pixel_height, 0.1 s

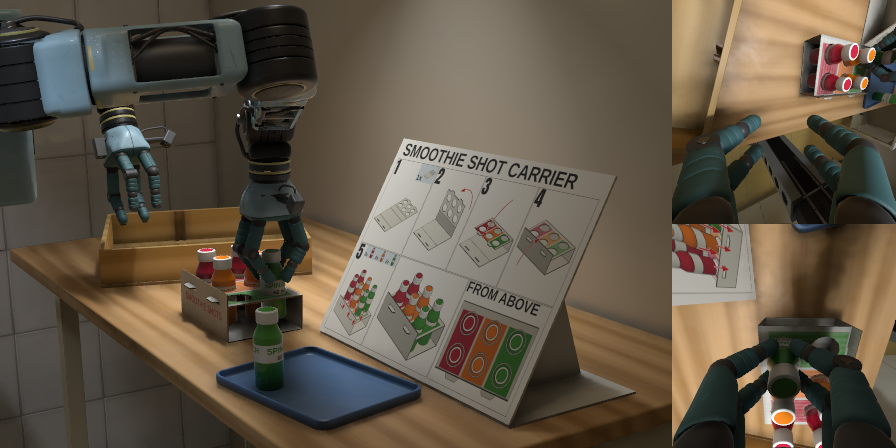R -102 387 1504, -2 100 0, -87 -1 -50, 9, tips 19 -13 130, 19 13 130, -19 13 131, -19 -14 130. L -323 326 1690, 24 88 -41, 45 -47 -76, 47, tips 19 31 131, 19 -32 131, -19 -31 132, -19 31 131. Base. Camera 471, -1 21 98, 100 3 0

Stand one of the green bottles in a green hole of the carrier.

R271280069500500500491t499509496i500486494m500484493r500514494 L138207145t500500500i500500500m500499500r500500500 B500500500
